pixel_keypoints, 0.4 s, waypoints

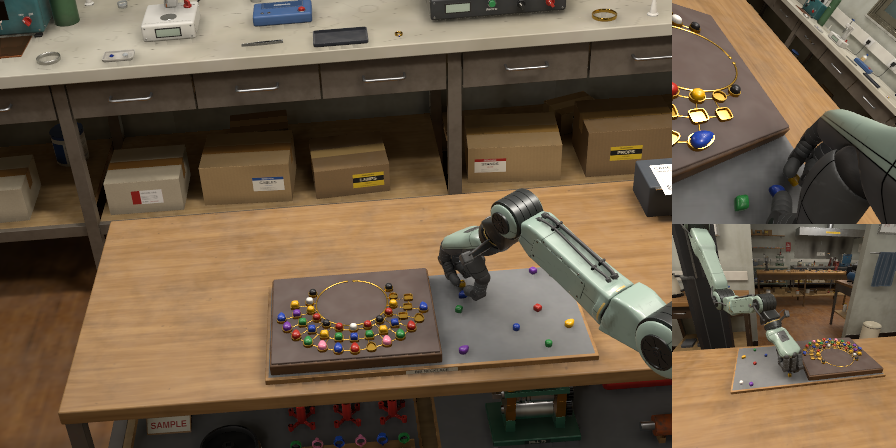R 240 124 1928, 7 83 56, -51 -45 73, 8, tips 22 37 129, 23 76 131, 8 52 89, -14 49 80. Camera 1216, -7 -83 -56

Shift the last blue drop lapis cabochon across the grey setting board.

R626523502629605503622596501t500499501i500499500m500500500r500500500
